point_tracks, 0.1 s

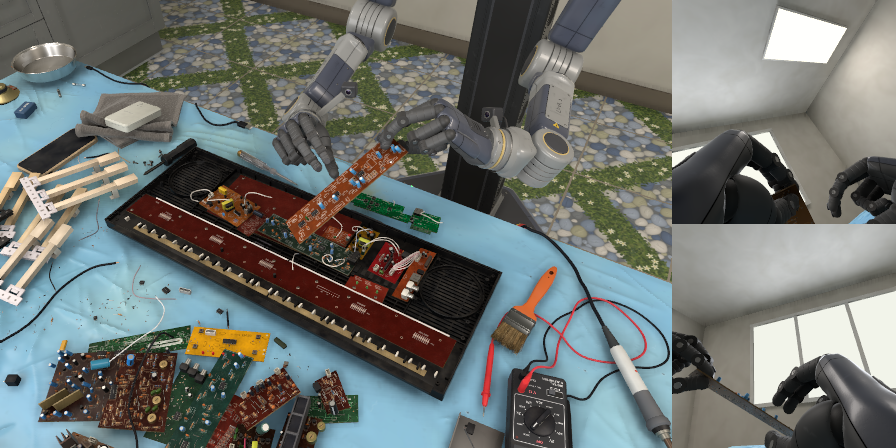R -14 -88 796, 40 76 -50, -45 -31 -84, 24, tips 15 27 124, 24 66 125, 6 67 126, -10 40 66, -21 39 59. L 75 -115 747, -94 31 15, 32 62 71, 0, tips 16 -40 123, 22 -52 125, 8 -52 123, -10 -43 56, -22 -42 51. Camera 693, 0 -69 -72
0: (296.5, 112.2, 0.856)
1: (332.2, 170.4, 0.815)
2: (318.6, 158.5, 0.778)
3: (0.015, 0.027, 0.124)
4: (0.024, 0.066, 0.125)
5: (0.006, 0.067, 0.126)
6: (-0.010, 0.040, 0.066)
7: (-0.021, 0.039, 0.059)
10: (470.5, 113.1, 0.729)
11: (389.5, 147.1, 0.754)
12: (386.0, 136.8, 0.740)
13: (0.016, -0.040, 0.123)
14: (0.022, -0.052, 0.125)
15: (0.008, -0.052, 0.123)
16: (-0.010, -0.043, 0.056)
17: (-0.022, -0.042, 0.051)

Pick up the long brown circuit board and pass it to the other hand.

0: (300.6, 114.4, 0.849)
1: (334.5, 173.4, 0.803)
2: (321.2, 160.2, 0.767)
10: (470.6, 113.1, 0.729)
11: (389.6, 147.2, 0.754)
12: (386.1, 136.8, 0.740)
13: (0.017, -0.061, 0.113)
14: (0.019, -0.035, 0.117)
15: (0.005, -0.043, 0.119)
16: (-0.011, -0.043, 0.055)
17: (-0.022, -0.041, 0.052)
